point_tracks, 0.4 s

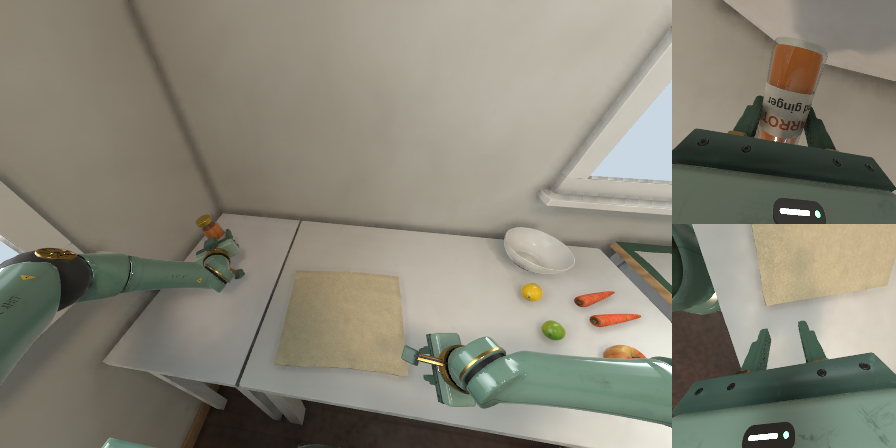R 205 314 502, -5 49 87, 0 -87 50, 40. L -393 45 756, -38 -43 82, -87 46 -15, 53. Base. Head 8 42. Camera 660, 0 -74 -67
0: (454.3, 366.4, 0.397)
1: (429.5, 379.4, 0.487)
2: (424.0, 347.9, 0.516)
10: (216.6, 255.9, 0.658)
11: (208.3, 241.4, 0.751)
12: (228.9, 231.1, 0.762)
base: (0.000, 0.000, 0.000)
head: (0.138, 0.733)

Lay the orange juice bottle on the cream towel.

0: (457.4, 348.5, 0.413)
1: (436.2, 366.6, 0.500)
2: (426.5, 337.0, 0.530)
10: (221.2, 255.4, 0.628)
11: (217.3, 243.8, 0.731)
12: (232.5, 231.4, 0.733)
head: (0.140, 0.732)
